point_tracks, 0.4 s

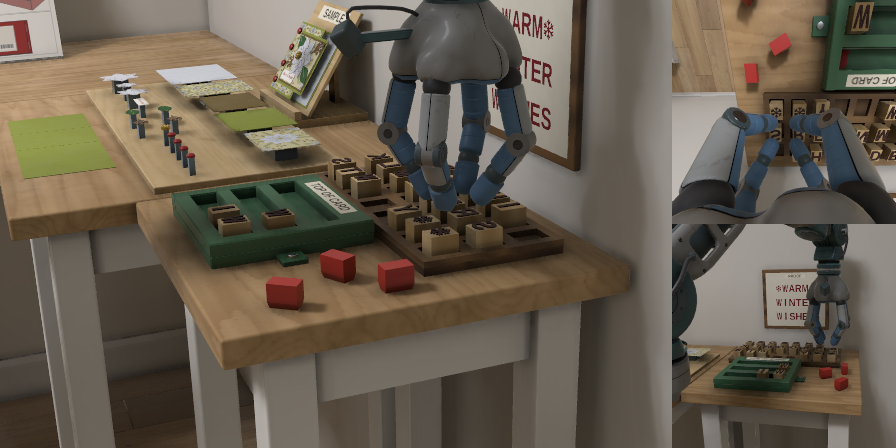R 104 -36 910, 3 94 33, 43 -31 85, 29, tips 0 -24 157, 24 0 157, 0 24 157, -24 0 157. Base. Camera 337, -4 -94 -33
0: (454.6, 44.8, 0.870)
1: (444.3, 190.3, 0.889)
2: (463.0, 174.5, 0.930)
3: (0.000, -0.024, 0.157)
4: (0.024, 0.000, 0.157)
5: (0.000, 0.024, 0.157)
6: (-0.024, 0.000, 0.157)
base: (0.000, 0.000, 0.000)

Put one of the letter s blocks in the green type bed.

0: (485.0, 47.9, 0.866)
1: (474.5, 194.2, 0.884)
2: (492.5, 178.3, 0.926)
3: (0.000, -0.025, 0.157)
5: (0.000, 0.024, 0.158)
